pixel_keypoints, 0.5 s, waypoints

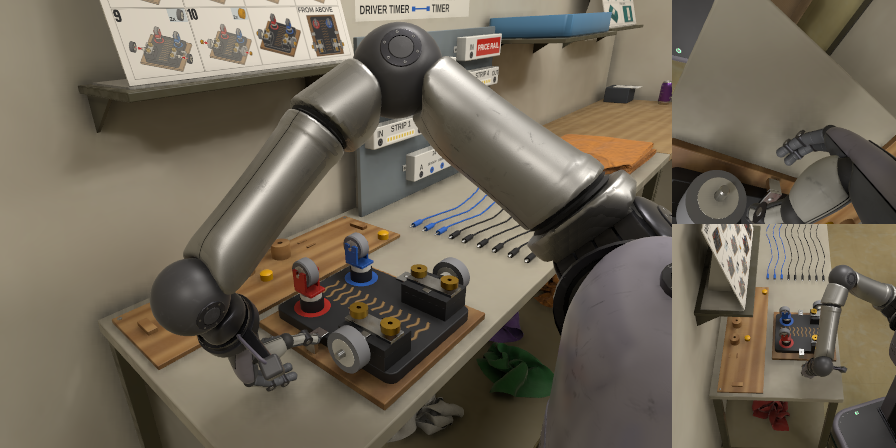R -46 166 564, 73 10 67, -50 75 43, 54, tips 13 7 105, 20 72 105, 5 73 105, -8 34 55. Base. Camera 426, -5 -91 -40

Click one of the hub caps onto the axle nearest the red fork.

R391539667449633626409641601t500505500i500497500m500496500r500499501 B500500500
